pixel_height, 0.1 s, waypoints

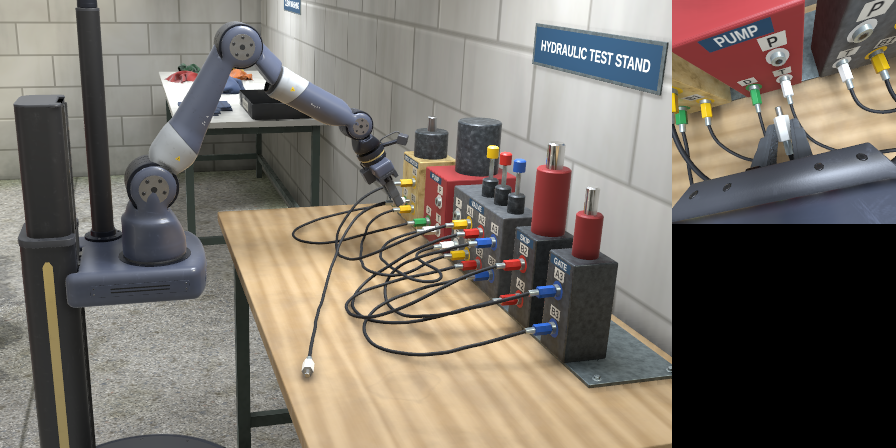R 161 552 1934, 48 87 13, 27 -1 -96, 20. Base. Camera 694, 1 30 95, 100 -2 0

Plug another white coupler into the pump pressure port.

R408199140501504500480 B501500500
